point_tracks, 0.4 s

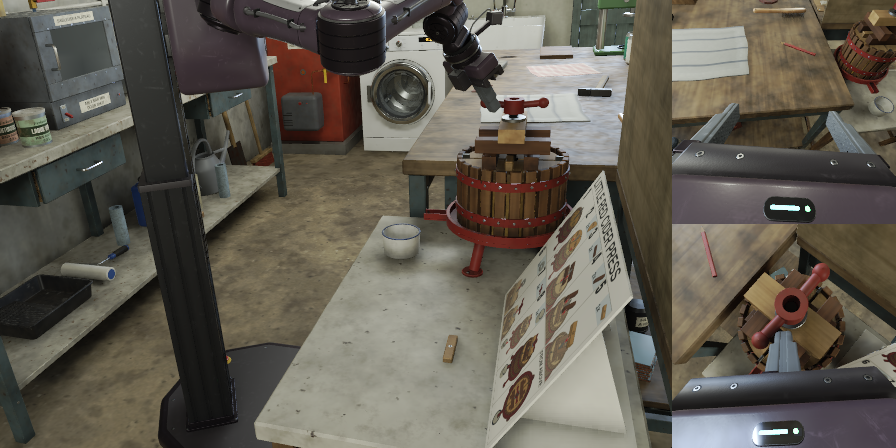R 314 -239 1205, 55 63 54, 45 32 -83, 0. L 112 -492 1717, 76 63 -15, -47 39 -79, 110. Base. Camera 624, -7 -91 -40
0: (465.5, 56.9, 1.140)
1: (488.4, 103.0, 1.214)
2: (495.0, 104.6, 1.197)
10: (342.1, 25.8, 1.734)
11: (364.4, 54.1, 1.665)
12: (383.6, 46.8, 1.768)
base: (0.000, 0.000, 0.000)

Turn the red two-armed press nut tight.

0: (481.4, 51.1, 1.187)
1: (502.1, 96.0, 1.261)
2: (508.7, 97.4, 1.244)
10: (342.4, 26.0, 1.735)
11: (364.7, 54.2, 1.666)
12: (383.8, 46.9, 1.769)
